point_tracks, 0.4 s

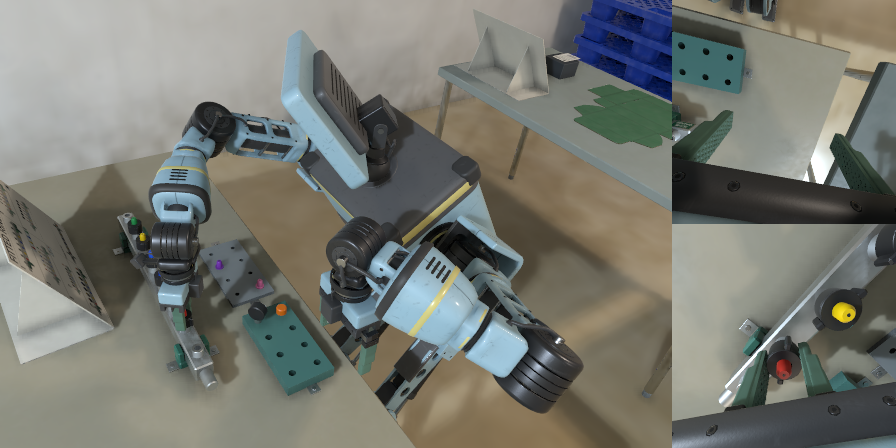R -319 196 1191, -7 80 60, 6 -60 80, 33. L 15 199 962, -7 80 60, 52 54 -66, 110. Base. Camera 994, 8 -79 -60
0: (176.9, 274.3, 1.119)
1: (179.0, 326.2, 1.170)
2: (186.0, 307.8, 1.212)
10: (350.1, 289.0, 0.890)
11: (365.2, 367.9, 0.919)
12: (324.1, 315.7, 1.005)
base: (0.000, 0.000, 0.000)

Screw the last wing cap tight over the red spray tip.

0: (177.0, 274.7, 1.117)
1: (172.4, 321.9, 1.177)
2: (192.8, 312.6, 1.201)
10: (350.1, 289.5, 0.890)
11: (365.2, 368.4, 0.919)
12: (324.0, 316.1, 1.005)
